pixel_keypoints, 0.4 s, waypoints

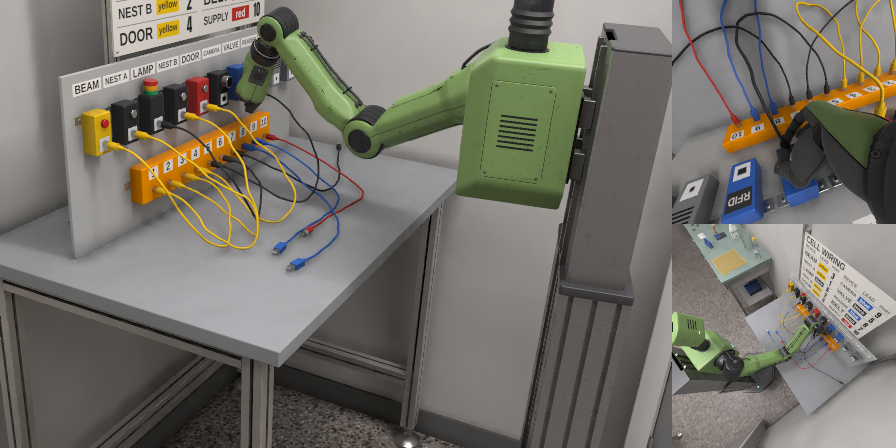R -199 -300 1820, -36 -1 93, -23 97 -8, 1, tips 18 37 105, 20 60 108, 6 45 63, -10 44 55. Base. Camera 676, 6 -92 -40

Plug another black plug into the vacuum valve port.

R425290500411297500410306500t500516492i502481487m500501499r500500500 B500500501
